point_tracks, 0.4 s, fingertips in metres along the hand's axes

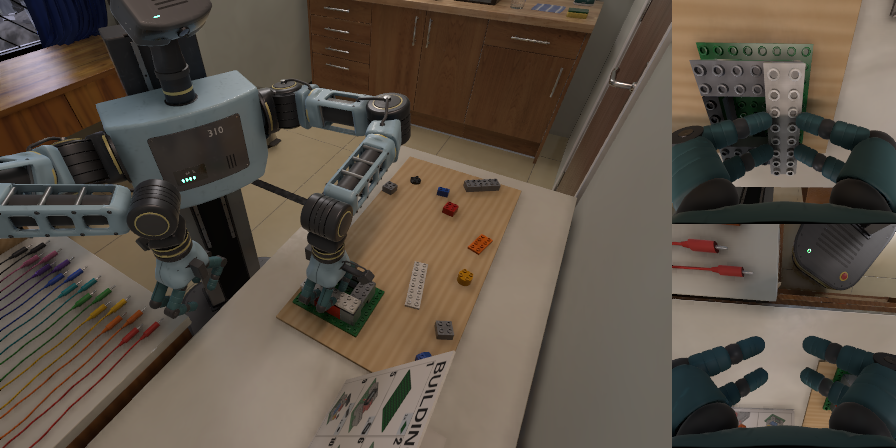R -260 137 692, 2 72 69, 46 -62 63, 32, tips 19 -24 109, 19 24 109, -19 24 109, -19 -24 109. L -12 147 762, 1 72 70, -53 60 -60, 20, tips 19 18 109, 19 -18 109, -19 -18 109, -19 18 109. Base. Camera 1451, -2 -72 -69
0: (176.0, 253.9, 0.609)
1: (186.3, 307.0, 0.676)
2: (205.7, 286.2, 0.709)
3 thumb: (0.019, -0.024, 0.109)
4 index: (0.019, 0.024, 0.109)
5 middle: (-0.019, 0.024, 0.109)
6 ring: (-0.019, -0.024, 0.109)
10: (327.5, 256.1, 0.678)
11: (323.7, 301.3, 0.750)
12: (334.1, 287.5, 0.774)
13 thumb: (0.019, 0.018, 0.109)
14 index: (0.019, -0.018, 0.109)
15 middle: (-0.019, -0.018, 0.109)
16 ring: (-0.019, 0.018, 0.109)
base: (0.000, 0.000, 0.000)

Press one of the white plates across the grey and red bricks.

0: (176.0, 253.9, 0.609)
1: (186.1, 307.2, 0.676)
2: (205.6, 286.2, 0.709)
10: (328.4, 257.0, 0.681)
11: (326.4, 299.2, 0.757)
12: (333.0, 290.7, 0.772)
13 thumb: (0.019, 0.011, 0.104)
14 index: (0.019, -0.006, 0.101)
15 middle: (-0.019, -0.006, 0.101)
16 ring: (-0.019, 0.007, 0.101)
